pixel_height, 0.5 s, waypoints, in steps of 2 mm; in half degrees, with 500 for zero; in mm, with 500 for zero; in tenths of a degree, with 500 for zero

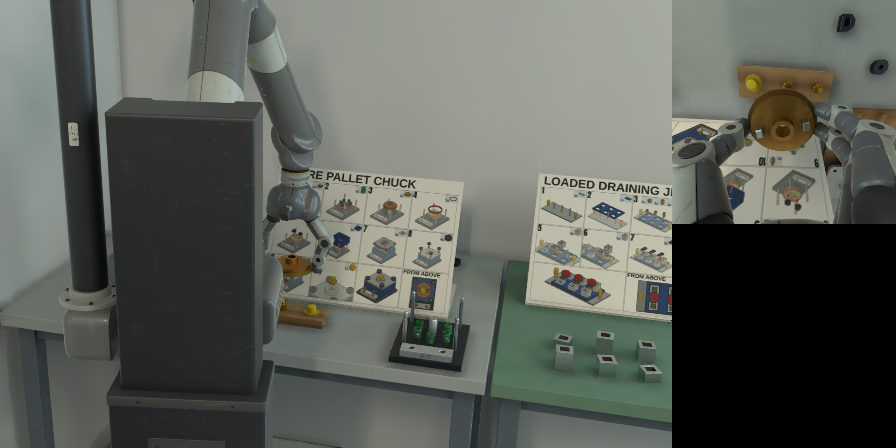R -73 710 1731, -3 100 1, -98 -3 21, 83, tips 0 -56 176, 30 46 178, 0 50 178, -30 100 175. Base. Camera 1575, 1 34 94, 100 -3 0

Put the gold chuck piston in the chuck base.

R379267443499514499486t500521498i500483497m500482498r500500500 B500500500
